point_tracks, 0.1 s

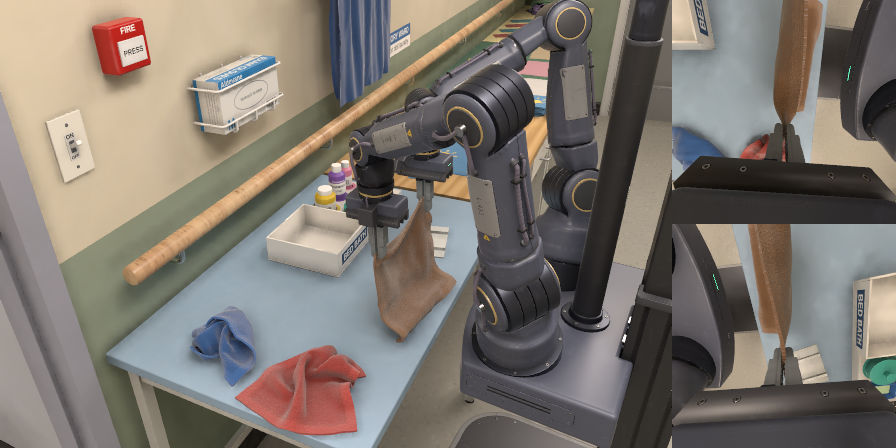R 199 -43 1307, 9 87 48, -84 -20 50, 3. L 85 52 1155, 8 87 49, 84 20 -50, 4. Base. Camera 830, -4 -86 -50
0: (423.7, 153.5, 1.249)
1: (429.1, 204.6, 1.302)
2: (419.7, 202.8, 1.313)
10: (375.1, 194.8, 1.096)
11: (383.4, 250.8, 1.149)
12: (372.8, 248.1, 1.161)
base: (0.000, 0.000, 0.000)

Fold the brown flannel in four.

0: (411.4, 157.3, 1.270)
1: (418.1, 207.5, 1.321)
2: (410.0, 206.2, 1.331)
10: (362.3, 198.4, 1.117)
11: (371.7, 253.4, 1.169)
12: (363.0, 251.3, 1.179)
